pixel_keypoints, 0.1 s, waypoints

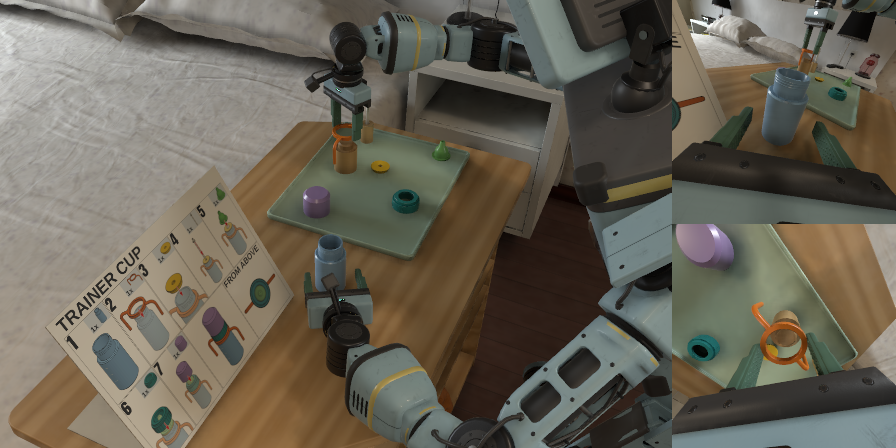R 24 -218 1625, -1 76 64, -62 -51 60, 61. L -5 101 1339, -12 -48 87, 99 -7 9, 84. Base. Camera 996, 0 -77 -64

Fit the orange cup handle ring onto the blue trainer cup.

R510268471519352473500330473 L502622522520565520469570521 B500500500
